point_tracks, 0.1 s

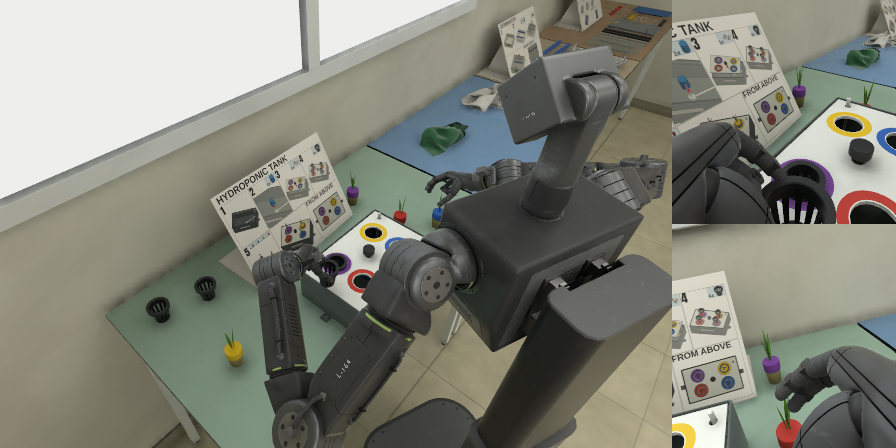R 278 -80 1185, -73 63 27, -31 -65 70, 54, tips 12 6 105, 20 72 105, 5 72 105, -8 34 56, -18 33 50. L -25 104 1009, 62 47 63, 24 65 -72, 35, tips 12 -7 105, 13 -71 105, 5 -37 53, -8 -36 47, -18 -35 42. Base. Camera 947, 0 -73 -68
0: (468.9, 166.0, 1.153)
1: (440.5, 202.6, 1.159)
2: (428.1, 186.8, 1.210)
3: (0.012, 0.006, 0.105)
4: (0.020, 0.072, 0.105)
5: (0.005, 0.072, 0.105)
6: (-0.008, 0.034, 0.056)
7: (-0.018, 0.033, 0.050)
10: (290.2, 244.9, 0.933)
11: (327.2, 275.2, 0.989)
12: (322.2, 258.6, 1.028)
13: (0.012, -0.007, 0.105)
14: (0.013, -0.071, 0.105)
15: (0.005, -0.037, 0.053)
16: (-0.008, -0.036, 0.047)
17: (-0.018, -0.035, 0.042)
base: (0.000, 0.000, 0.000)

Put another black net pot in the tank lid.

3: (0.013, 0.006, 0.105)
4: (0.020, 0.072, 0.106)
10: (317.0, 237.2, 0.954)
11: (351.0, 267.6, 1.009)
12: (348.7, 255.6, 1.038)
13: (0.013, -0.021, 0.104)
14: (0.014, -0.057, 0.104)
16: (-0.008, -0.035, 0.048)
